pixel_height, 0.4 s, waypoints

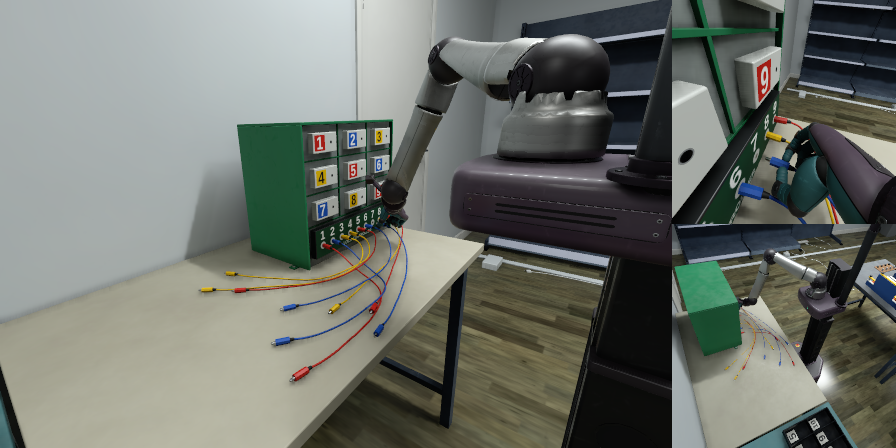R 154 363 1078, -36 86 37, 67 -4 74, 2, tips 19 34 106, 18 57 108, 6 45 63, -10 43 57, -22 42 51. Base. Camera 418, -1 31 95, 100 3 0

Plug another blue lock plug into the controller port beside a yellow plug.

R379226055500500500498t500504498i500497498m500499499r500500500l501499500 B500500501
